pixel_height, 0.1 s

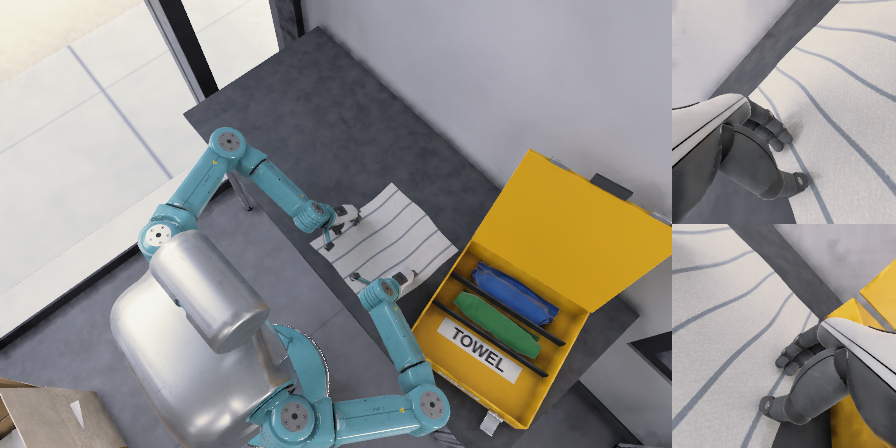R 122 1321 359, 0 100 0, 77 0 64, 40, tips 15 19 124, 21 74 125, 4 74 125. L -25 1321 546, 0 100 -1, -80 0 -60, 40, tips 15 -19 124, 21 -74 125, 4 -74 125. Base. Camera 1339, -4 92 39, 100 4 0

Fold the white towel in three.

R396284015500500500501t500500500m500500500 L346226015500500500501t500500500i500500500m500500500 B500500500
